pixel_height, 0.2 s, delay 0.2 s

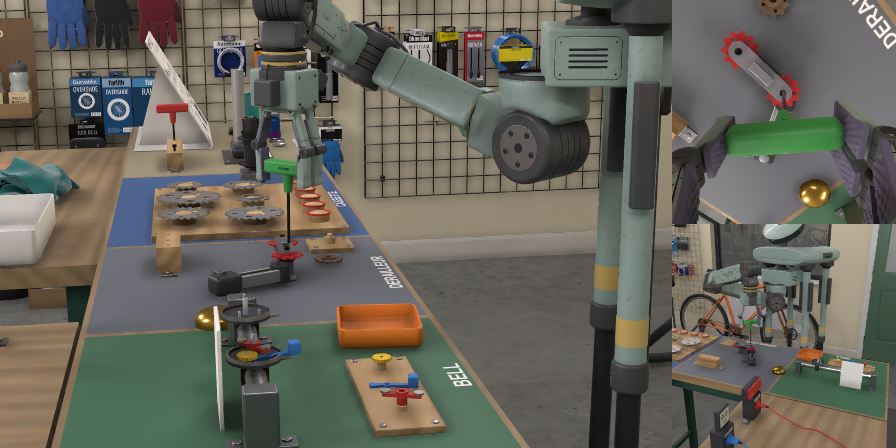R -75 295 1559, 0 100 0, 79 1 -62, 74. Base. Camera 452, 0 23 97, 100 1 0

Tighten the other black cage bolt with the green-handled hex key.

R283178149500500499490 B500500500
